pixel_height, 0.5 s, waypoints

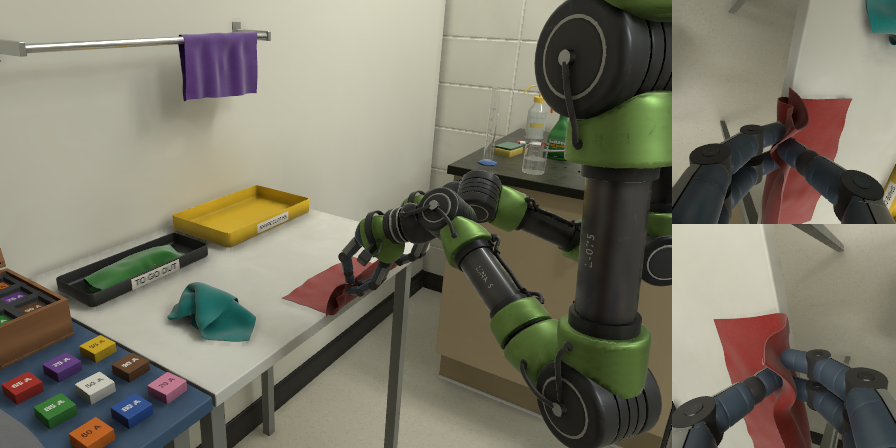R 134 493 1075, -38 89 26, 68 46 -57, 0, tips 0 -7 141, 12 6 144, -12 5 144. L 42 480 921, -38 89 26, -78 -46 42, 0, tips 0 4 145, 12 -7 148, -12 -6 148. Base. Camera 549, 1 37 93, 100 -2 0

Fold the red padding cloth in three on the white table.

R376246060479500468500t500519488i500483491m500485492 L326270075479500468500t500472481i500529483m500527484 B500500500
